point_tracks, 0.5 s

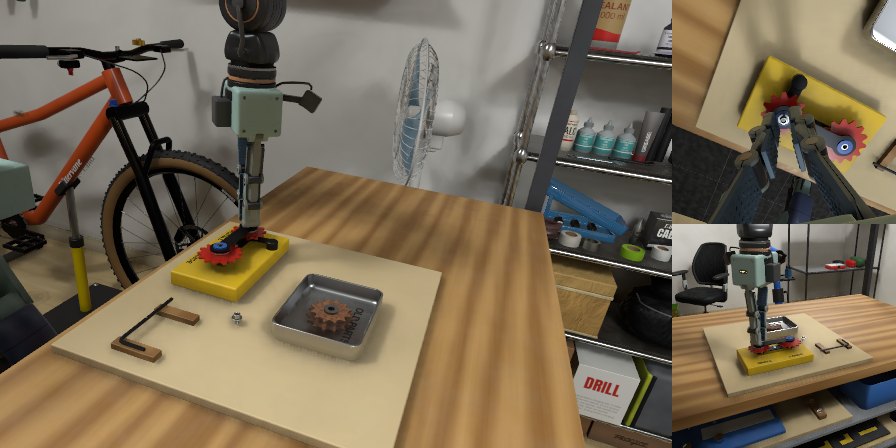R -129 -21 709, -10 91 41, 39 41 -82, 14. Base. Camera 372, 10 -91 -41
0: (249.9, 129.5, 0.660)
1: (245.4, 204.8, 0.723)
2: (250.9, 213.7, 0.694)
base: (0.000, 0.000, 0.000)

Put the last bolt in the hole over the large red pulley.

0: (248.4, 121.1, 0.623)
1: (237.4, 201.7, 0.682)
2: (256.4, 210.0, 0.661)
